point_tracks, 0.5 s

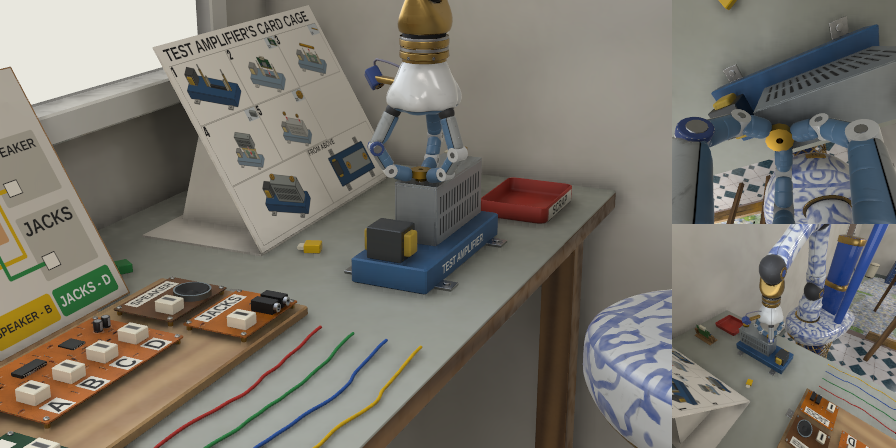R 109 -56 1390, 2 95 32, 98 -8 17, 20, tips 0 -22 132, 13 8 133, -15 8 132. Camera 503, -2 -95 -32
0: (423.1, 82.3, 1.351)
1: (407.0, 178.9, 1.386)
2: (438.1, 176.6, 1.393)
3: (0.000, -0.022, 0.132)
4: (0.013, 0.008, 0.133)
5: (-0.015, 0.008, 0.132)

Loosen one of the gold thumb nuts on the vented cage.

0: (421.1, 81.5, 1.352)
1: (419.1, 179.5, 1.380)
2: (421.4, 174.1, 1.402)
3: (0.000, -0.013, 0.128)
4: (0.004, 0.001, 0.125)
5: (-0.006, 0.004, 0.126)
